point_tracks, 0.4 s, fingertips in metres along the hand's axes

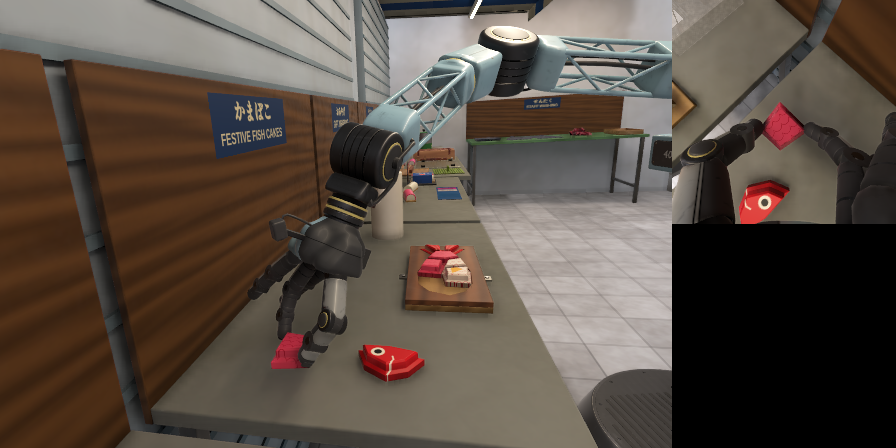R -55 160 571, -36 93 1, -49 -20 85, 54, tips 0 -40 176, 30 126 156, 0 37 179, -30 126 155. Base. Camera 1127, -7 -96 -26
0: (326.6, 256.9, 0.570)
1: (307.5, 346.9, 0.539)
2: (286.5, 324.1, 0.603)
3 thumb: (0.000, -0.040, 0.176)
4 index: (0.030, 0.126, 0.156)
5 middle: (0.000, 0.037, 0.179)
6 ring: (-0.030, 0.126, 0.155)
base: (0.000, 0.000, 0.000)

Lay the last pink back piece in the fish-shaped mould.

0: (329.4, 252.6, 0.573)
1: (308.4, 339.4, 0.549)
2: (291.4, 321.7, 0.600)
3 thumb: (0.000, -0.035, 0.174)
4 index: (0.030, 0.126, 0.155)
5 middle: (0.000, 0.030, 0.178)
